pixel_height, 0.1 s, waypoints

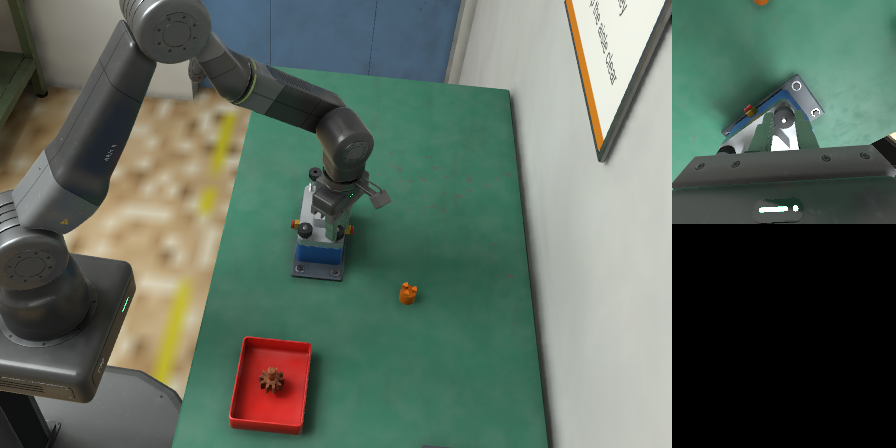R 69 1070 934, 0 100 0, -60 0 -80, 27. Base. Camera 1175, 5 75 66, 100 -6 0

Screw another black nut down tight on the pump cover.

R336227106500531499473 B500500500
